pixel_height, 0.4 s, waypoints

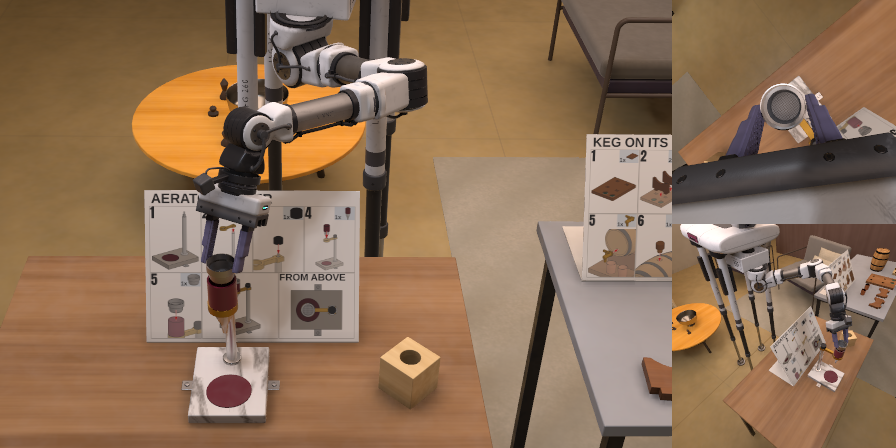R -169 990 1259, -20 89 -41, -91 0 42, 49. Base. Camera 1314, 1 59 81, 100 -2 0

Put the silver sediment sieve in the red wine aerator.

R222264315500500500490 B500500500
